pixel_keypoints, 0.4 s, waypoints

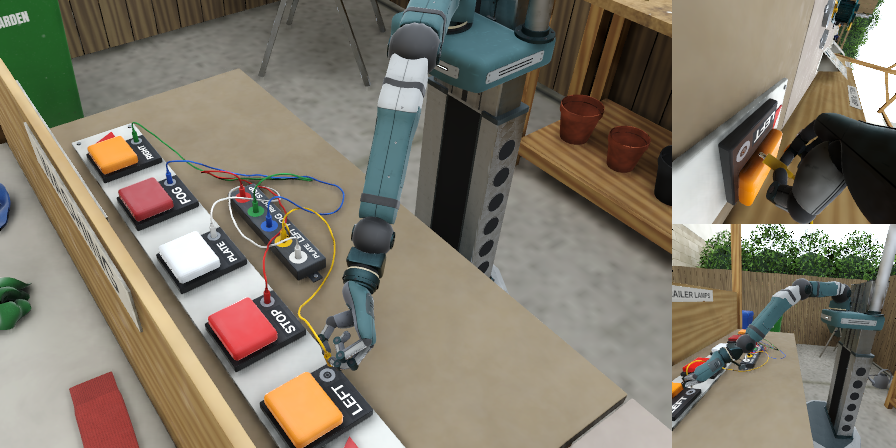R -20 233 1124, -75 66 -4, 54 58 -60, 1, tips 18 35 107, 19 56 109, 7 46 62. Base. Camera 1005, 0 -74 -67

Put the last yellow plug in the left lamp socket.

R538635504484699499489708501t502521486i505479483m500500500 B500500500
